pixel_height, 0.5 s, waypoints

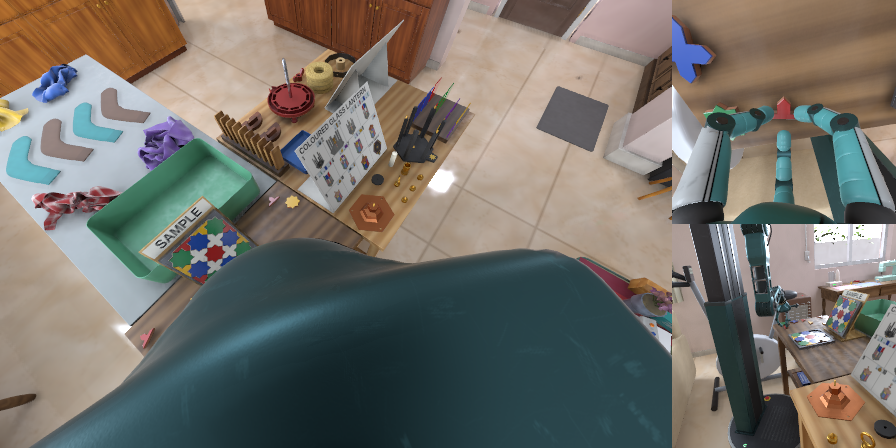R -314 788 -151, 0 100 0, 98 0 20, 29, tips 0 -23 152, 20 11 152, -20 11 152. Base. Camera 820, 0 91 41, 100 0 0

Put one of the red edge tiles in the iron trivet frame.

R231377016500500500486t500505500i494496499m506496499 B500500500
